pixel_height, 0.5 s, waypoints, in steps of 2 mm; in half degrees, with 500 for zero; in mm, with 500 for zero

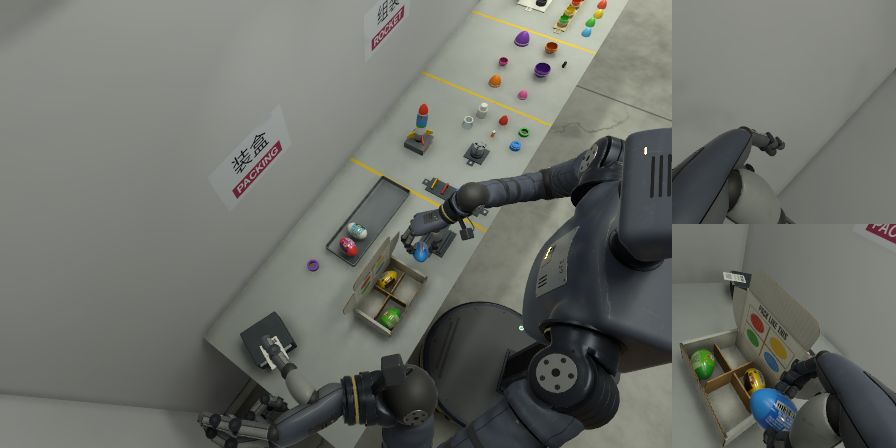R 146 1064 457, -4 97 -26, -100 -2 8, 39, tips 15 19 124, 24 74 125, 7 74 125, -10 42 56, -22 42 51. L -174 544 57, -86 2 51, 50 22 84, 96, tips 15 12 123, 23 -106 124, 6 -106 125, -10 -40 66, -22 -39 60. Camera 2030, -8 89 46, 100 9 0

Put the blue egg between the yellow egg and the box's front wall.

R409273466496519488485t501509498i500496499m500495499r500500500l500500500 L239380743500500500500t500500500i499500500m500500500r500500500l500500500
